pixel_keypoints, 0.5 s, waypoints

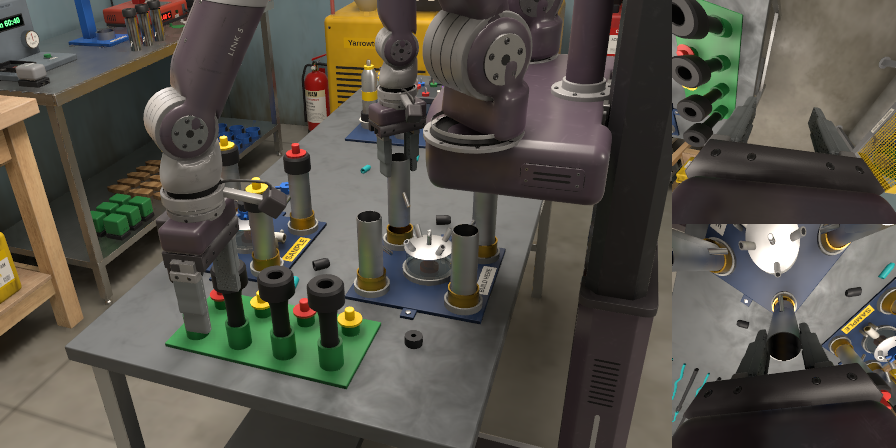R 116 -109 1229, 6 87 48, -91 25 -33, 43. L -146 91 786, 6 87 49, -28 48 -83, 74. Base. Camera 681, -6 -87 -48

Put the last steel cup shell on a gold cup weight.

R560334507573420506547429508 L361481500
